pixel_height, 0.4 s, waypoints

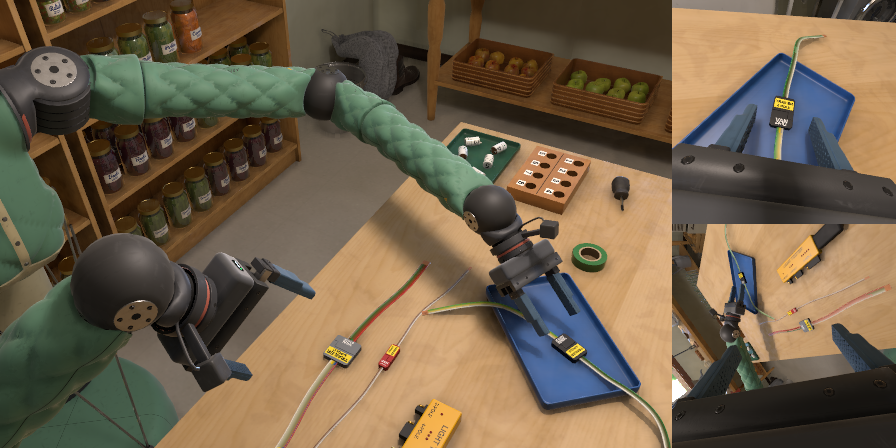R -102 560 486, 52 77 37, -64 64 -43, 110. L 323 822 719, 47 58 -66, -82 1 -57, 64. Camera 874, -3 64 77, 100 5 0

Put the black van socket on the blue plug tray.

R270329314500500500500 L548280117500500500546
